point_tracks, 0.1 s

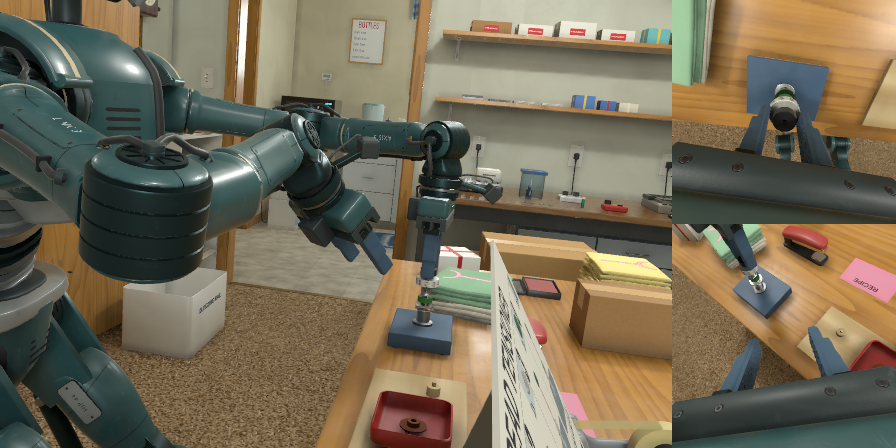R 41 45 848, 47 65 59, 64 21 -74, 56. L 155 72 1029, -9 98 20, -29 17 -94, 33. Base. Camera 380, 9 -98 -19
0: (322.5, 196.5, 0.777)
1: (346.8, 249.6, 0.876)
2: (384.6, 263.6, 0.820)
10: (437.5, 195.0, 1.005)
11: (426.4, 270.5, 1.004)
12: (431.0, 263.1, 1.054)
base: (0.000, 0.000, 0.000)

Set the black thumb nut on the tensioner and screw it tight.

10: (437.2, 195.7, 1.004)
11: (433.9, 272.1, 1.003)
12: (423.5, 263.1, 1.053)
